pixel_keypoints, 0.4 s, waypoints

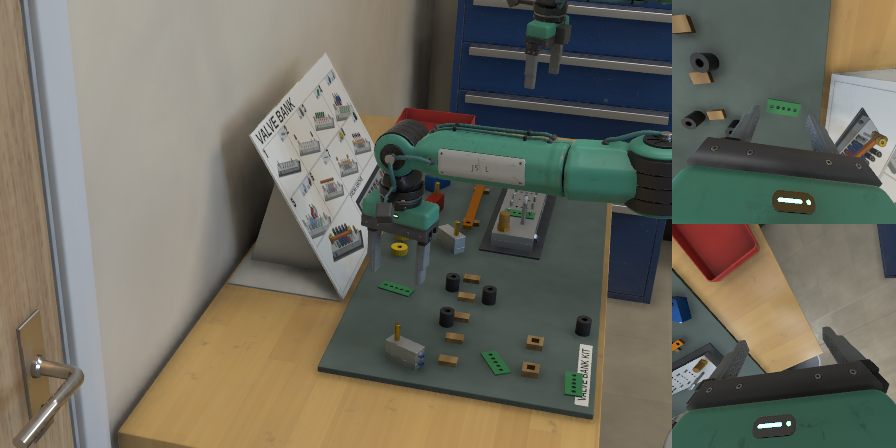R 435 -314 2132, -2 89 46, 57 -37 73, 110. L 96 72 1595, -2 89 46, -87 -24 43, 68. Base. Camera 837, 2 -89 -46

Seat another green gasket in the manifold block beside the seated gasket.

L563486507535575507584597506 B500500500
